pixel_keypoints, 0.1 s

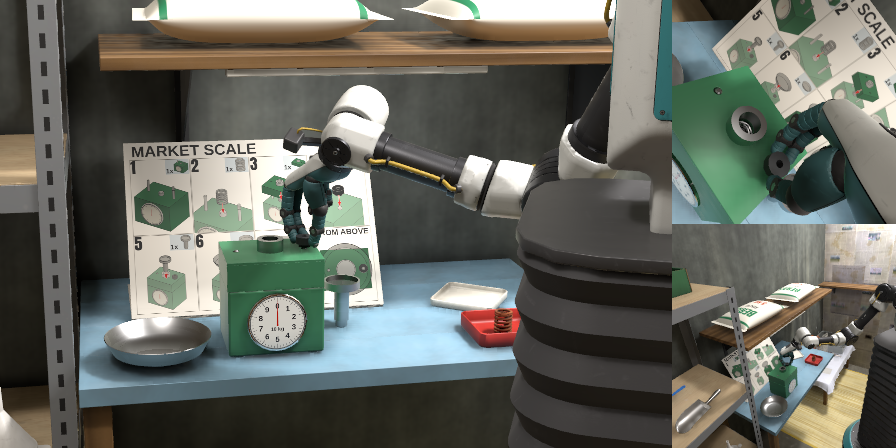R -45 18 1699, -1 97 25, -61 -20 76, 18, tips 14 30 124, 24 64 125, 6 62 124, -10 40 59, -21 39 54. Base. Camera 620, 1 -97 -26

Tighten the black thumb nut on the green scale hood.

R469401499470519502468513498t503523492i498490497m500492497r500501498l500500498 B500500500
